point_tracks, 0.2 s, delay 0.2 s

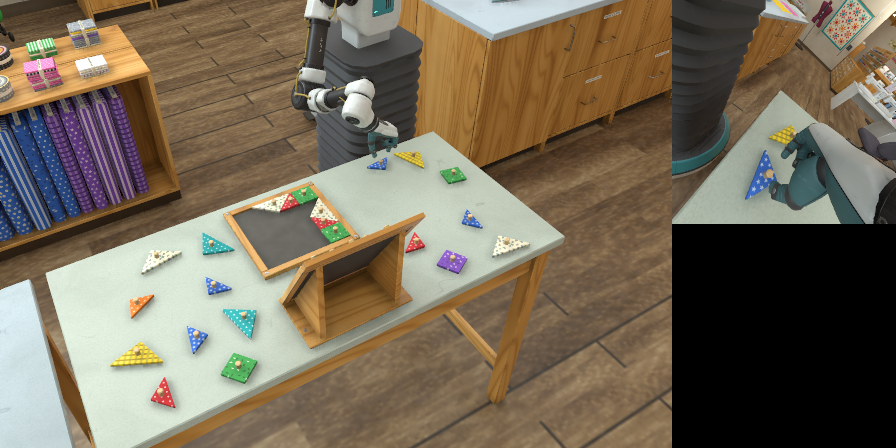R 145 -231 1902, 3 74 68, 85 -38 38, 22, tips 15 21 124, 15 73 126, 7 43 74, -10 40 66, -21 39 59. Base. Camera 1182, -2 -74 -68
0: (381.6, 117.5, 1.821)
1: (375.2, 152.2, 1.894)
2: (386.1, 147.8, 1.910)
3: (0.015, 0.021, 0.124)
4: (0.015, 0.073, 0.126)
5: (0.007, 0.043, 0.074)
6: (-0.010, 0.040, 0.066)
7: (-0.021, 0.039, 0.059)
base: (0.000, 0.000, 0.000)

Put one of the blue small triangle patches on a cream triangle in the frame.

0: (381.4, 120.3, 1.828)
1: (375.4, 154.4, 1.902)
2: (385.0, 150.5, 1.916)
3: (0.015, 0.026, 0.124)
4: (0.015, 0.067, 0.126)
5: (0.007, 0.044, 0.074)
